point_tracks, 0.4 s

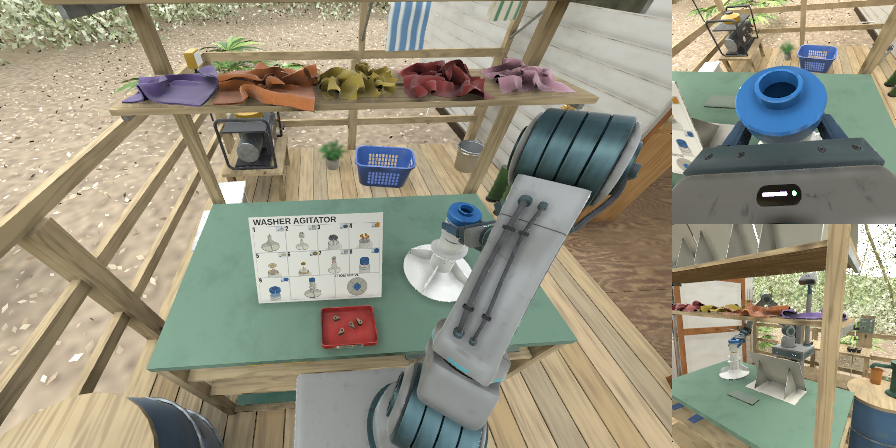R 374 -1 789, -21 -29 93, 97 -17 17, 81. Base. Camera 826, 0 -70 -71
0: (488.3, 235.7, 0.677)
1: (443.1, 225.4, 0.781)
2: (472.7, 219.9, 0.798)
base: (0.000, 0.000, 0.000)

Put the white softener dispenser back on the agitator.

0: (487.8, 236.6, 0.679)
1: (444.3, 225.9, 0.783)
2: (470.9, 220.9, 0.799)
